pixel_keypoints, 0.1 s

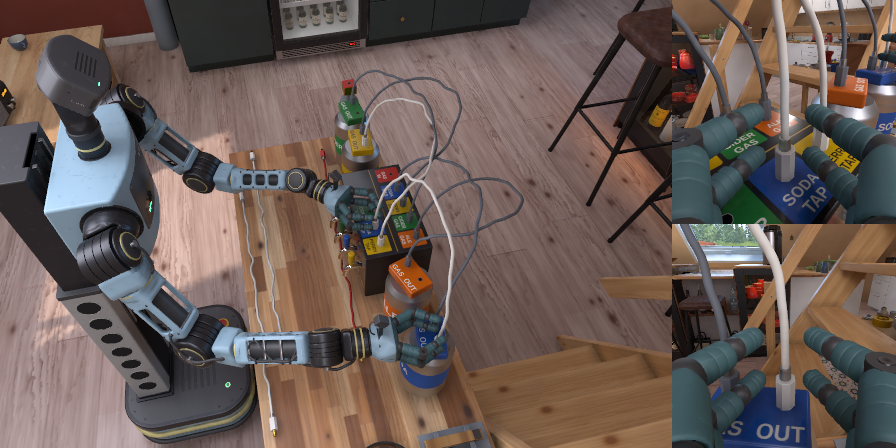R 198 219 1044, 99 -11 5, 11 76 -64, 28, tips 19 -22 131, 19 22 131, -19 23 131, -19 -22 131. L 93 -20 1304, 83 42 -36, -56 65 -52, 28, tips 18 22 131, 19 -22 131, -19 -22 131, -19 23 131. Base. Camera 1206, -3 -64 -77

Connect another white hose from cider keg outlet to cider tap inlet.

R538674500594646502601682498t500500500i500500500m500500500r500500500 L495456501531494502539478499t500499500i500500500m500500500r500500500 B500500500
